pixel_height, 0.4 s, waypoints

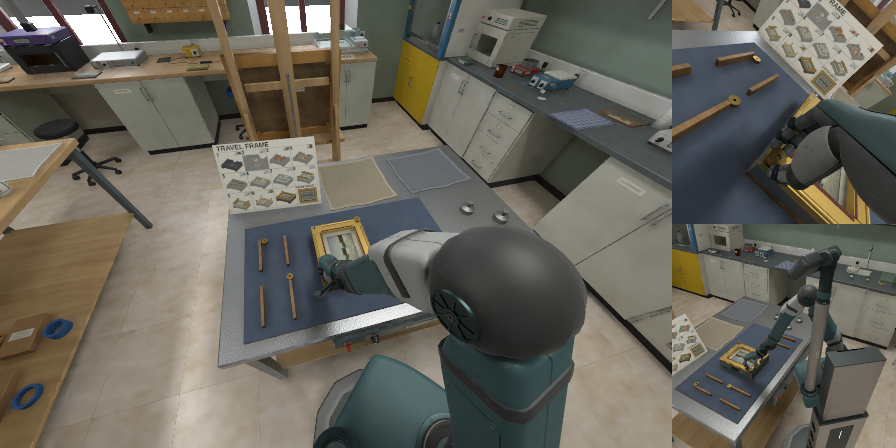R -32 684 324, -9 100 -4, -36 0 93, 18, tips 11 28 124, 25 60 126, 6 62 125. Base. Head 36 51. Camera 776, 0 78 63, 100 0 0

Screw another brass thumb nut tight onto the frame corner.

R325277092500500500520t503493500i499514499m500509500 B500500500 E501500
